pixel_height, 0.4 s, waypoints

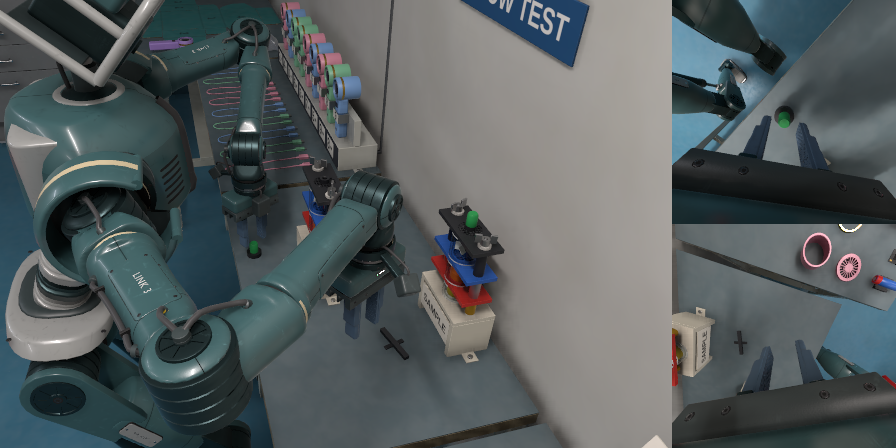R 55 595 593, 0 100 0, -70 0 -71, 32. L -157 741 985, 0 100 0, 70 0 72, 36. Base. Camera 790, 2 58 81, 100 -3 0

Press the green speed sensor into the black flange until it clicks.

L253245024 B500500500
